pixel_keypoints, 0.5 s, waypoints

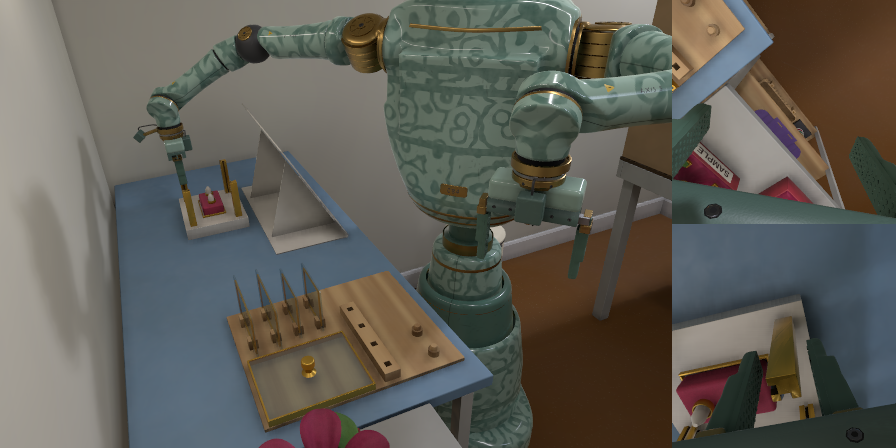R -434 -132 1465, 8 87 48, -33 -43 84, 36. L 263 47 717, 6 87 50, 88 19 -44, 110. Base. Camera 685, -6 -87 -49

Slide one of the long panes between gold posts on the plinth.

R334344475344411476343402476 L699432500 B500500500
